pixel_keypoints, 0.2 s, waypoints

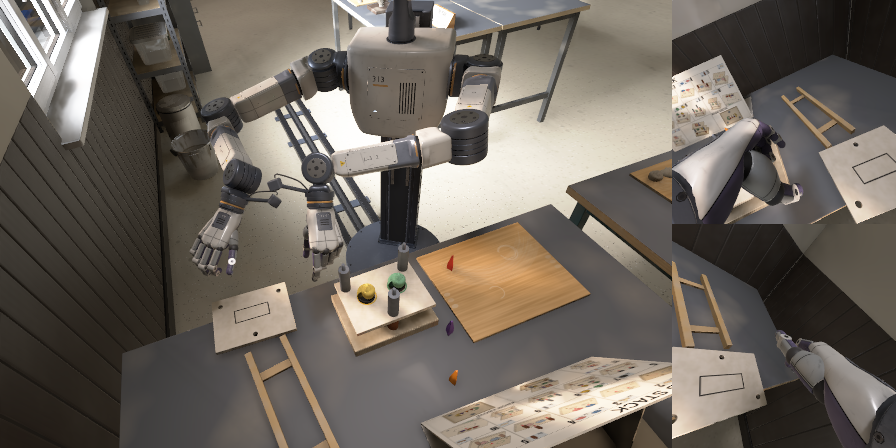R -270 102 948, -10 83 55, -39 48 -79, 0, tips 65 95 80, 23 81 105, 5 84 111, -13 79 106, -32 69 91. L -58 95 901, -21 76 62, -32 -65 69, 40, tips 15 -9 125, 15 -83 126, 6 -44 75, -10 -40 66, -21 -39 59. Base. Camera 878, -8 -70 -71

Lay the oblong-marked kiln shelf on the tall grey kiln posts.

R382530525386585518381592518t500501500i501500500m500500500r500500500l500500500 L478518543457562523462585531t500492500i500505500m500500500r500500500l500500499 B500500500
